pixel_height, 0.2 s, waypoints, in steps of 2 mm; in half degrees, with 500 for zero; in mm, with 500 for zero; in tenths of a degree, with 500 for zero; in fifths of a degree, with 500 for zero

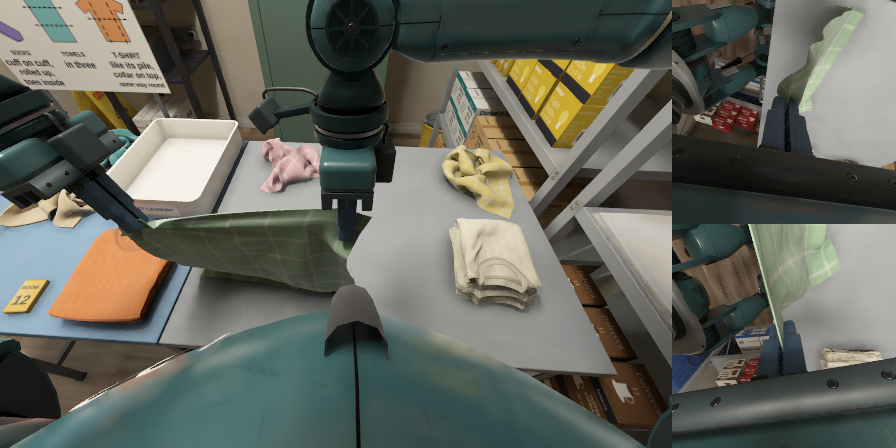R 13 268 210, 1 99 -16, 5 16 99, 2. L -261 270 223, 36 92 -17, 8 15 99, 2. Base. Head 3 51. Camera 1350, 0 78 63, 100 0 0

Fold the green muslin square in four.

R348171563501500499499 L132165562501500501499 B500500500
